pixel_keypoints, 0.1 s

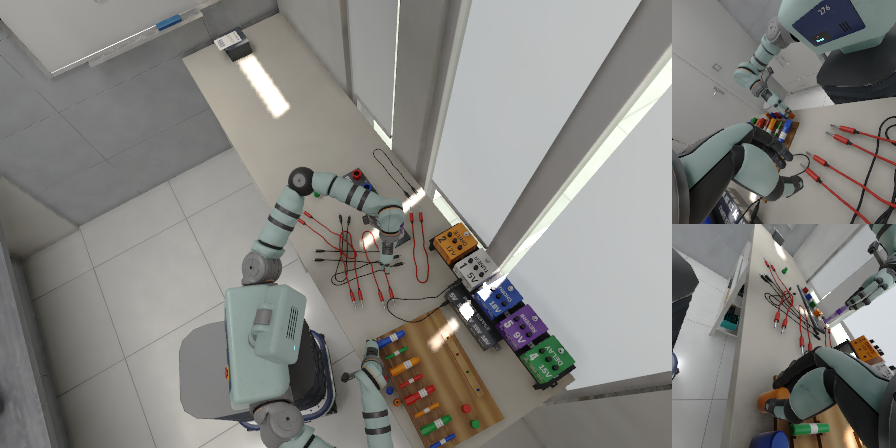R 112 422 1416, 8 42 90, 13 -90 41, 15, tips 13 24 104, 18 48 105, 3 54 106. L 158 129 1418, 8 43 90, 7 -90 42, 21, tips 13 -23 104, 18 -56 105, 3 -56 105. Base. Camera 1509, -8 -42 -90

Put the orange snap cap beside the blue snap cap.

R533682504533696506534687502t500507498i500497499m501495498 L548537500547547501547568498t500500500i500499500m500500500 B500500500
